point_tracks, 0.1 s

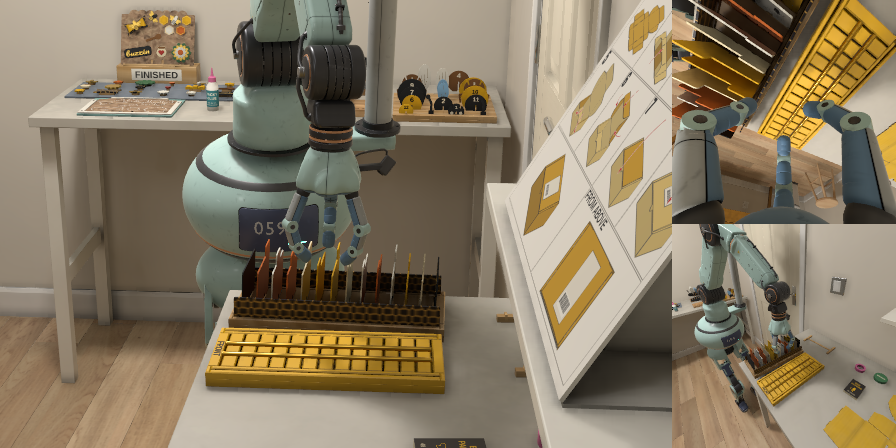R -14 36 1534, -4 94 33, -7 32 -94, 55, tips 0 -43 147, 29 17 147, -27 15 147. Base. Camera 689, 1 -94 -33
0: (328.5, 166.2, 1.495)
1: (327.3, 239.3, 1.570)
2: (322.9, 257.8, 1.499)
3: (0.000, -0.043, 0.147)
4: (0.029, 0.017, 0.147)
5: (-0.027, 0.015, 0.147)
base: (0.000, 0.000, 0.000)

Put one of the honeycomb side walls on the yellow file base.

0: (334.7, 161.8, 1.505)
1: (332.5, 236.9, 1.570)
2: (329.2, 250.0, 1.519)
3: (0.000, -0.031, 0.147)
4: (0.018, 0.011, 0.147)
5: (-0.017, 0.009, 0.147)
